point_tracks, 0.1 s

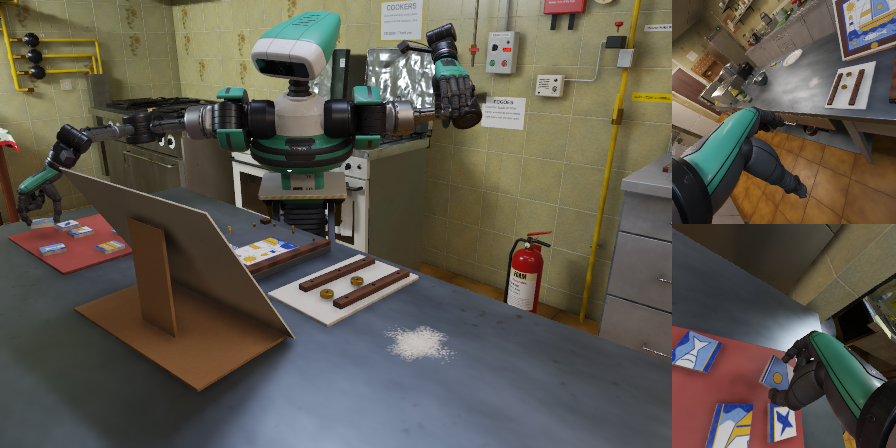R -751 -12 1285, 0 95 33, -90 14 -42, 30, tips 15 14 124, 15 74 125, 7 44 69, -10 40 61, -20 39 55. L 264 -273 1235, 2 98 18, -3 -18 98, 96, tips 15 12 123, 21 -106 124, 4 -106 125, -13 -107 122, -28 -104 102. Base. Camera 468, -1 -94 -34
0: (31.4, 172.3, 1.246)
1: (51.5, 217.0, 1.295)
2: (29.3, 219.7, 1.274)
3: (0.015, 0.014, 0.124)
4: (0.015, 0.074, 0.125)
5: (0.007, 0.044, 0.069)
6: (-0.010, 0.040, 0.061)
7: (-0.020, 0.039, 0.055)
10: (443.7, 60.8, 1.213)
11: (437.2, 112.5, 1.292)
12: (448.6, 110.9, 1.178)
13: (0.015, 0.012, 0.123)
14: (0.021, -0.106, 0.124)
15: (0.004, -0.106, 0.125)
16: (-0.013, -0.107, 0.122)
17: (-0.028, -0.104, 0.102)
base: (0.000, 0.000, 0.000)

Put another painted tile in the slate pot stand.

0: (45.6, 163.8, 1.231)
1: (62.2, 209.7, 1.278)
2: (46.6, 211.7, 1.262)
3: (0.016, 0.029, 0.122)
4: (0.016, 0.061, 0.122)
5: (0.007, 0.044, 0.066)
6: (-0.010, 0.040, 0.058)
7: (-0.021, 0.039, 0.053)
10: (444.2, 60.9, 1.214)
11: (437.6, 112.7, 1.293)
12: (448.9, 111.1, 1.179)
